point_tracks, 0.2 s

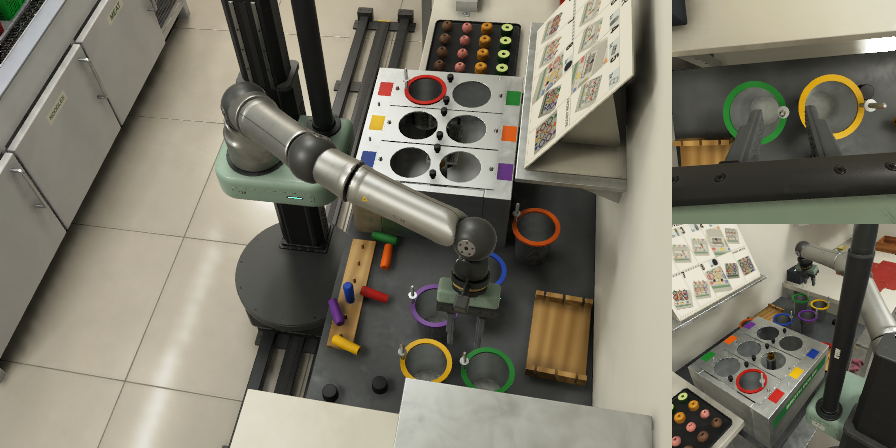R 245 218 1402, 1 86 51, -97 -11 21, 40. Base. Camera 1501, -11 -59 -80
0: (468.3, 286.0, 1.341)
1: (479.2, 339.7, 1.396)
2: (447.4, 335.1, 1.408)
base: (0.000, 0.000, 0.000)

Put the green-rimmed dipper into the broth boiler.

0: (469.2, 291.4, 1.347)
1: (480.3, 344.9, 1.401)
2: (448.6, 340.5, 1.413)
